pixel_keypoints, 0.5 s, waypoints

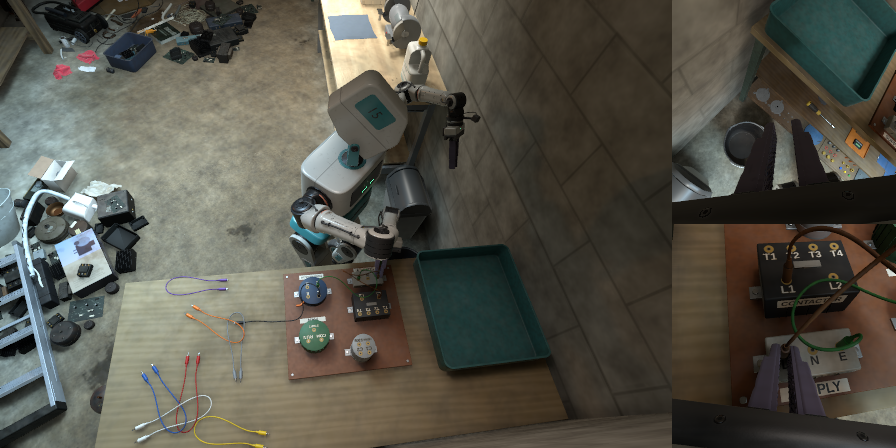R 174 203 1468, -14 91 38, -99 -16 3, 11. L 495 -250 1514, 9 90 42, -53 40 -75, 20. Base. Camera 1411, 6 -51 -86

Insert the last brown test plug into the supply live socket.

R547533502544573500540572500 L616368500 B500500500
